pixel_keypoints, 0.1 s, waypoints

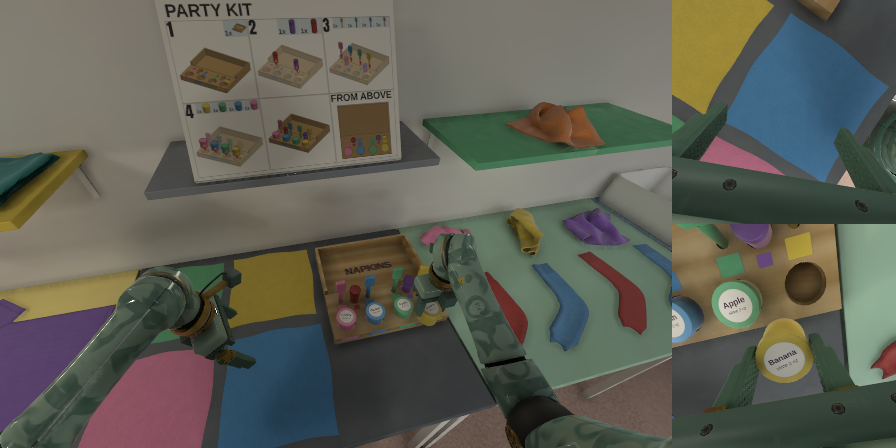R 235 211 673, 0 74 67, 98 -14 16, 50. L -199 229 550, 29 58 76, 53 56 -63, 110. Base. Head -12 42. Camera 709, 0 -74 -67

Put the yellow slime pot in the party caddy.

R608557570585603563606597560 L363638499413708500393629499 B500500500 E500499
